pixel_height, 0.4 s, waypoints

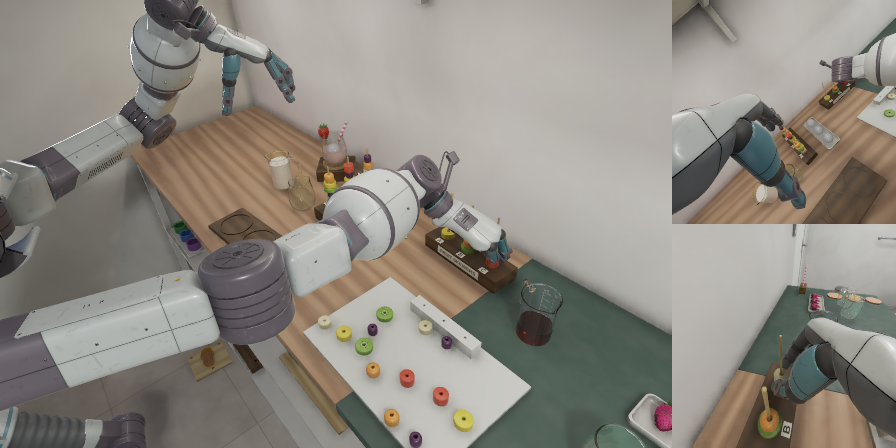R 274 678 747, 39 88 25, 54 0 -84, 12, tips 25 36 154, 24 80 154, 9 56 78. L -213 358 955, 0 100 0, -95 0 -32, 119, tips 21 14 152, 30 -130 154, 6 -130 154. Base. Camera 756, -7 60 80, 99 11 0

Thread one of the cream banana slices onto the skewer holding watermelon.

R492240112500500500508t498494500i499506500m500499506 L257100398 B500500500
